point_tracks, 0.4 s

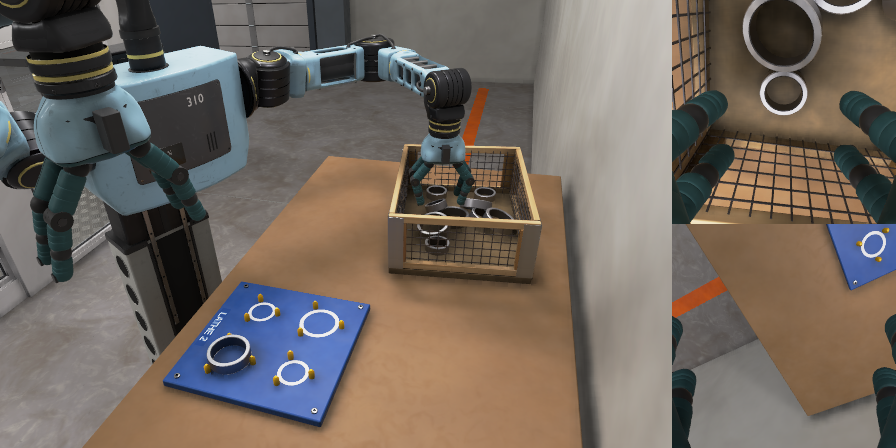R -200 4 472, 5 85 52, 71 -40 58, 112, tips 19 -66 131, 19 66 131, -19 66 131, -19 -66 131. L 213 -60 1025, 4 85 52, 100 -1 -7, 63, tips 19 39 131, 19 -40 131, -19 -40 131, -19 41 131. Base. Camera 633, -6 -85 -52
0: (84.1, 103.3, 0.409)
1: (51.9, 257.9, 0.433)
2: (185.6, 201.2, 0.510)
3: (0.019, -0.066, 0.131)
4: (0.019, 0.066, 0.131)
5: (-0.019, 0.066, 0.131)
6: (-0.019, -0.066, 0.131)
10: (442.5, 138.9, 0.962)
11: (459.1, 193.5, 1.022)
12: (418.2, 194.0, 1.028)
13: (0.019, 0.039, 0.131)
14: (0.019, -0.040, 0.131)
15: (-0.019, -0.040, 0.131)
16: (-0.019, 0.041, 0.131)
base: (0.000, 0.000, 0.000)

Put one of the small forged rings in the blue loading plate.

0: (84.1, 103.6, 0.409)
1: (52.2, 258.2, 0.433)
2: (185.8, 201.3, 0.510)
10: (440.0, 173.7, 0.983)
11: (452.6, 225.1, 1.043)
12: (421.2, 225.6, 1.048)
13: (0.019, 0.028, 0.130)
14: (0.019, -0.024, 0.129)
15: (-0.019, -0.024, 0.129)
16: (-0.019, 0.025, 0.129)
